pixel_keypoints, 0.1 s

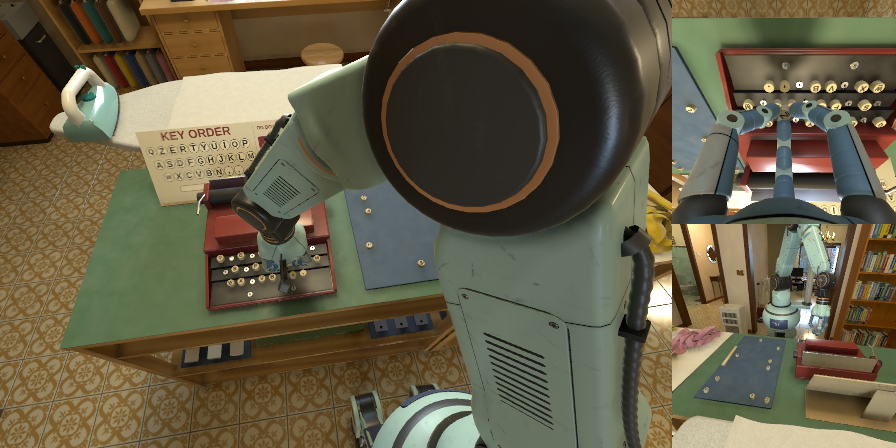R -101 78 659, -1 45 89, -93 -33 16, 14, tips 0 -14 147, 14 8 146, -13 7 147. Base. Head -8 56. Camera 1515, 0 -56 -83

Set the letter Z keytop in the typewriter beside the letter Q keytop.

R424516503442550507430548501t500501500i498500499m502499499 B500500500 E500499
